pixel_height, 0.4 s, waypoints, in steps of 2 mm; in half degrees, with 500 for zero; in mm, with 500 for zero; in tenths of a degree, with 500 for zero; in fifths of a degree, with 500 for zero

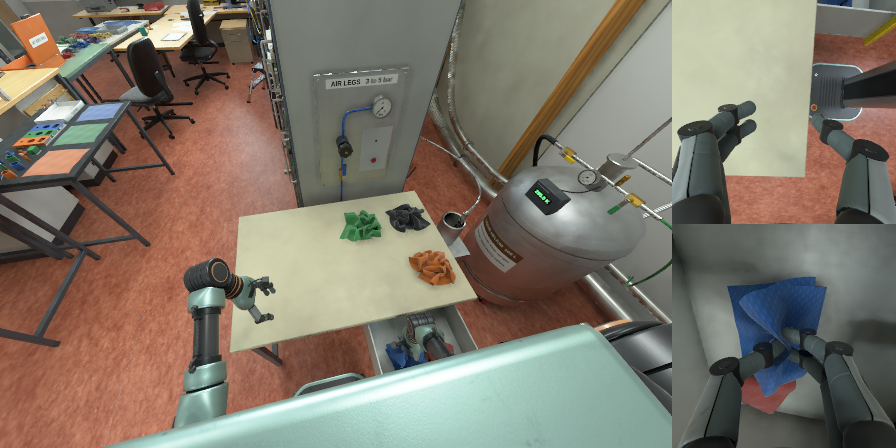R 270 980 160, 4 99 -13, -34 14 93, 0, tips 0 -7 142, 12 6 145, -12 5 145. L -205 704 240, 38 92 5, 21 -3 -98, 62, tips 0 40 146, 12 -39 147, -12 -39 147. Base. Head -12 52. Camera 1649, 0 79 61, 100 0 0

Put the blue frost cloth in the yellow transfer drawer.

R410358330479500492500t500517491i500486493m500485493 L268302472500500500501t500500500i500500500m500500500 B500500500 E501500
